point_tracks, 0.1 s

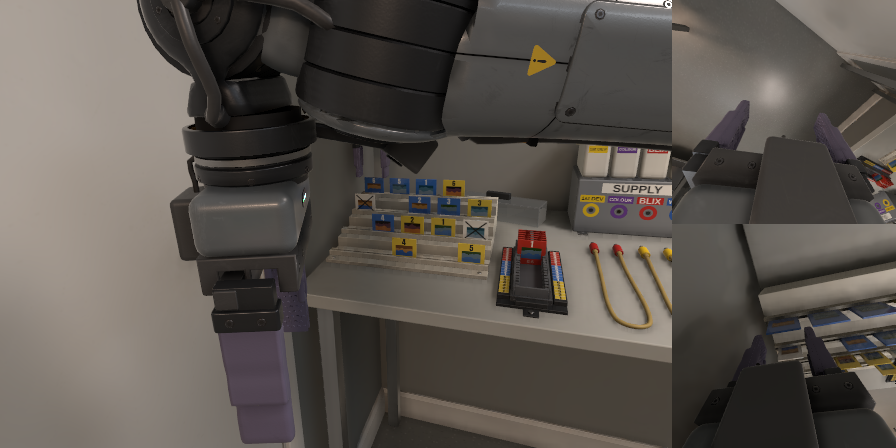R 91 -130 1105, 6 94 33, 93 7 -37, 56. L -36 87 286, 6 94 34, 2 -34 94, 94. Base. Camera 397, -6 -94 -34
0: (369.5, 122.2, 1.065)
1: (356.8, 170.6, 1.119)
2: (386.0, 171.4, 1.091)
10: (255.9, 177.2, 0.246)
11: (289.2, 311.2, 0.340)
12: (263.9, 425.3, 0.233)
base: (0.000, 0.000, 0.000)

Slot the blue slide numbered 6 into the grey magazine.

0: (369.6, 129.0, 1.069)
1: (357.0, 176.8, 1.123)
2: (386.1, 177.8, 1.095)
10: (255.9, 177.2, 0.246)
11: (289.2, 311.4, 0.340)
12: (263.9, 425.7, 0.232)
